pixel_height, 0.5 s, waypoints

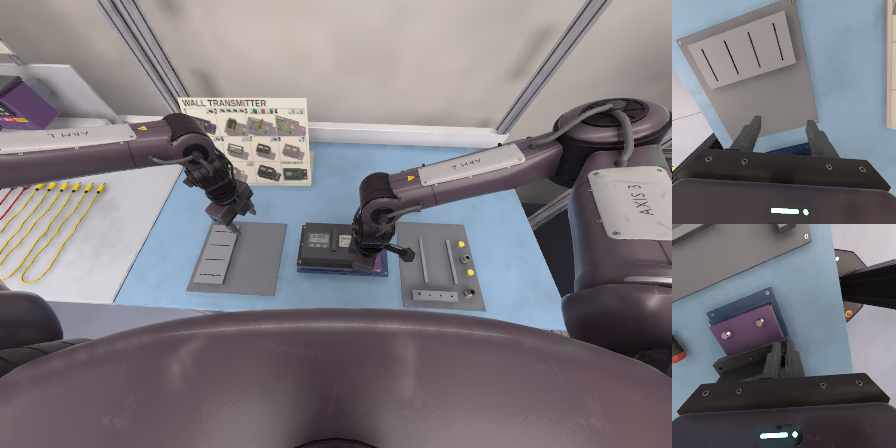R 78 603 214, 0 100 -1, -31 -1 -95, 8. L -263 556 325, 0 100 0, 41 0 91, 64. Base. Head 0 60. Camera 691, 0 87 49, 100 0 0

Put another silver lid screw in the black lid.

R363263086500500500492 L243220135500500500500 B500500500
